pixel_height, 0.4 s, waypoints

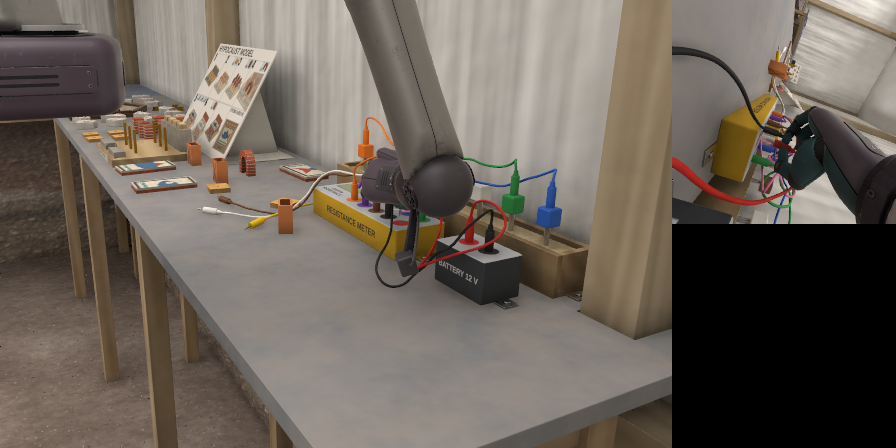R 106 262 950, 42 34 84, -88 -8 47, 0, tips 18 36 106, 19 56 108, 7 45 62, -10 44 55, -22 42 50. Base. Camera 352, 0 31 95, 100 -1 0

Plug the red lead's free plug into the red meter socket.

R403202080503500489500t501510495i502489494m500500499r500500500l500500501 B500500500
